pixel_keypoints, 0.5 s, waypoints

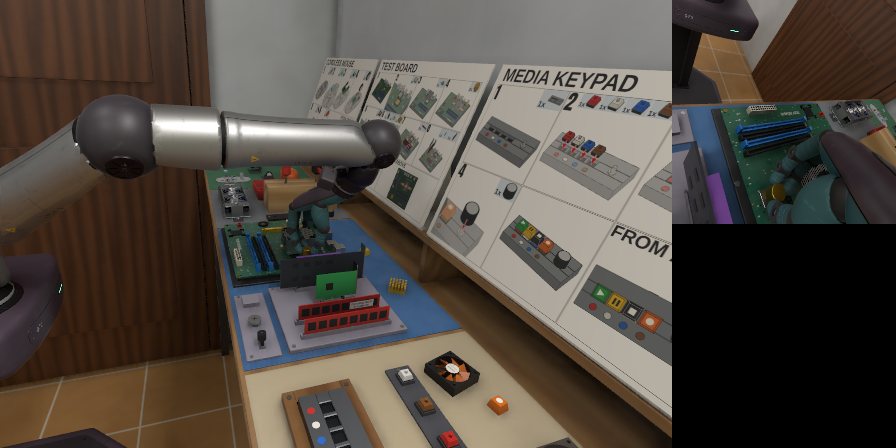R -51 43 732, -5 92 39, -86 -24 46, 12, tips 15 33 125, 25 62 126, 6 59 124, -10 40 66, -22 39 60. Base. Camera 372, 6 -92 -38

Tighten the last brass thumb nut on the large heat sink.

R473443499472538495470531499t503524490i497485495m499490496r500500495l501501497 B500500500
